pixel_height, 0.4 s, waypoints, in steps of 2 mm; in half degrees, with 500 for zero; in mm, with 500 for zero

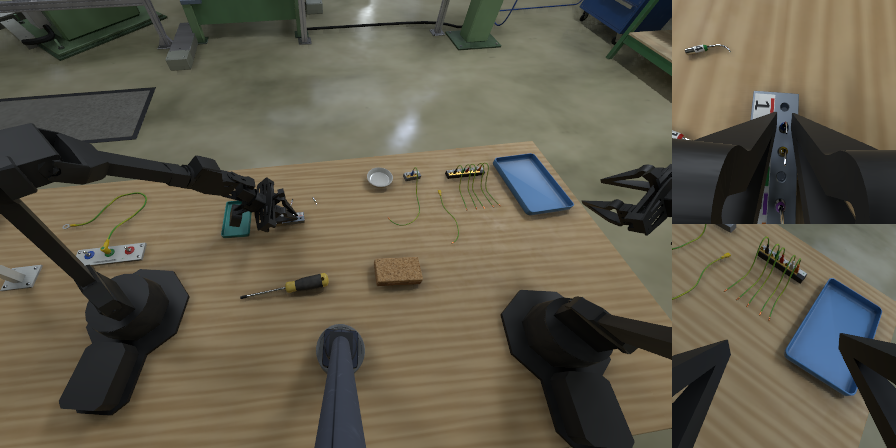R 557 456 371, -34 67 66, 71 -27 65, 66. L -119 631 430, 63 77 8, 16 -3 -99, 9. Camera 1455, 0 84 54, 100 0 0

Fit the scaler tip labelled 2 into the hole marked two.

R598192499500500500500 L292216412500500500510
